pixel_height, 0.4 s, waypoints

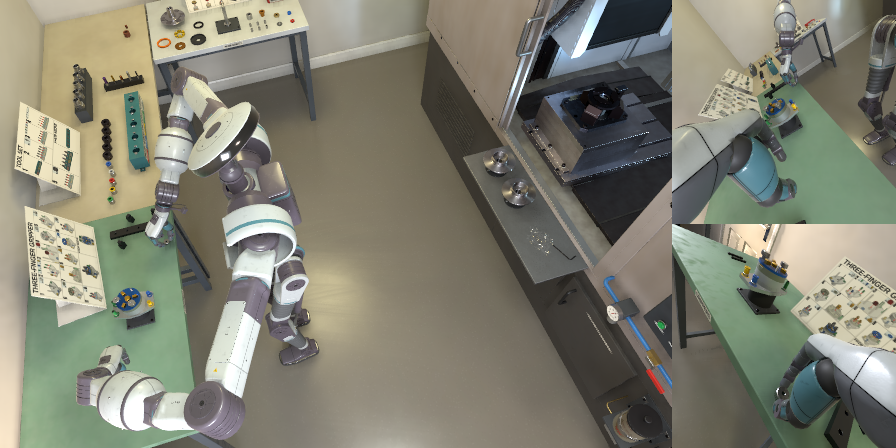R -818 1778 1062, 0 100 0, -69 0 -72, 9, tips 22 36 153, 24 77 155, 9 54 88. L -780 1611 467, 0 100 -1, 34 0 -94, 19, tips 22 -31 153, 23 -85 155, 9 -55 93. Base. Camera 1805, -4 84 53, 100 5 0

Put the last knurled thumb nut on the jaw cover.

R159243064500512500491t500507498i501492498m500500495 L126368194t500500500i500500500m500500500 B500500500
